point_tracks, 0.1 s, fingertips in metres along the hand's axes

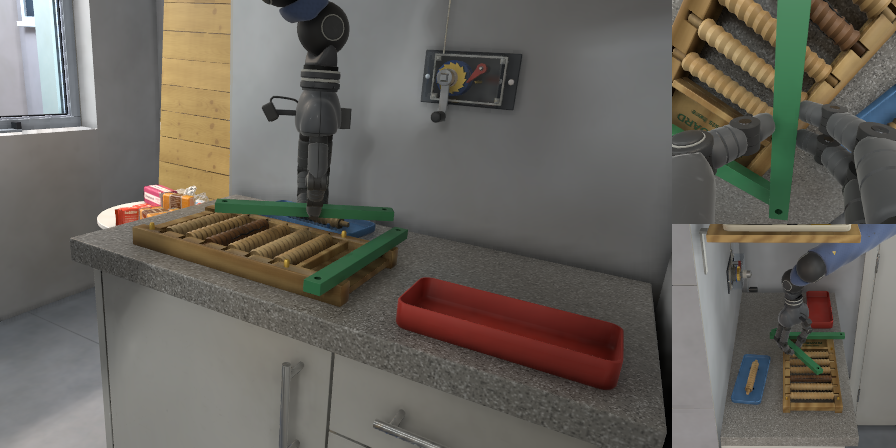R -36 -32 825, -7 96 26, -9 -27 96, 18, tips 0 -19 174, 15 21 178, -15 21 177. Base. Camera 291, 7 -96 -29
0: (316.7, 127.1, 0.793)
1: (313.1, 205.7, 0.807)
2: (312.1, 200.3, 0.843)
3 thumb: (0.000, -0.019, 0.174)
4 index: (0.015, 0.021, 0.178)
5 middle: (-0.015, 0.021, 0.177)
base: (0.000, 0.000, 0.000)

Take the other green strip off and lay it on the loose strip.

0: (335.6, 129.7, 0.760)
1: (333.6, 210.2, 0.784)
2: (327.7, 206.5, 0.803)
3 thumb: (0.000, 0.008, 0.161)
4 index: (0.015, -0.006, 0.165)
5 middle: (-0.015, -0.005, 0.165)
